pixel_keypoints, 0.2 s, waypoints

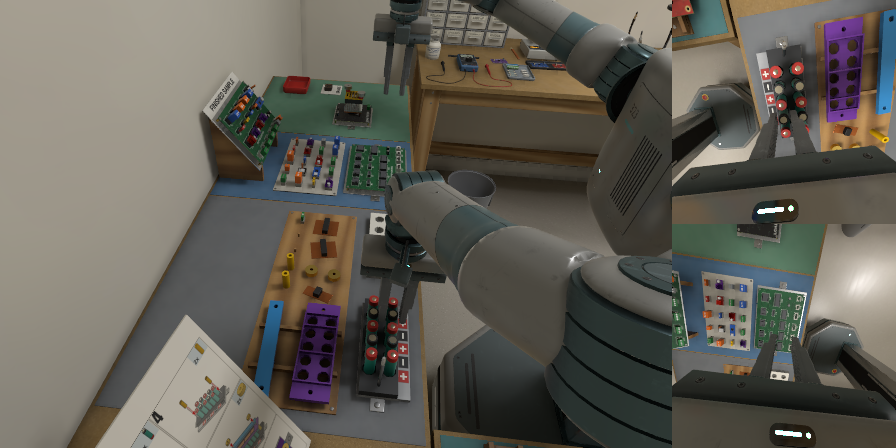R 146 -339 1038, -3 75 66, 99 10 -6, 28. L 100 157 728, -3 74 67, -99 -9 6, 24. Base. Camera 669, 3 -75 -67

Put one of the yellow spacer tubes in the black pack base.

R563223500 L554530475533602478558606478 B500500500
